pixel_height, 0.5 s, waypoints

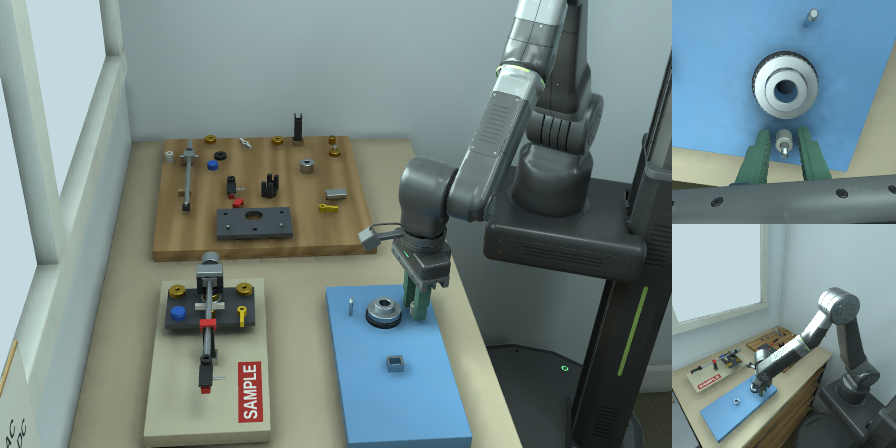R 159 845 1047, 0 100 0, -35 0 94, 26. Base. Camera 888, 2 55 83, 100 -4 0

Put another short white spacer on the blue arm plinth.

R406271097500500500504 B500500500
